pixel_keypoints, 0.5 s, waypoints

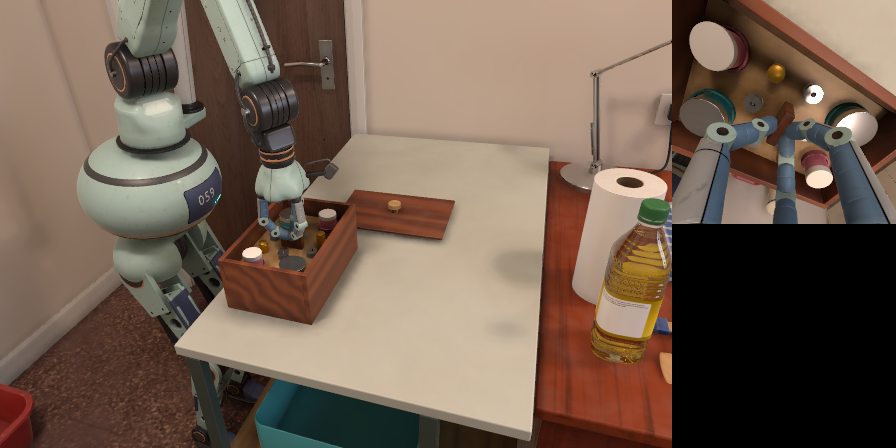R -86 17 989, 9 84 54, -35 53 -77, 6, tips 0 -16 145, 6 6 142, -5 6 142. Base. Camera 1426, -7 -85 -52

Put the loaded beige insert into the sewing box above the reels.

R445436507456515504452523509t500505498i496497498m504497498 B500500500
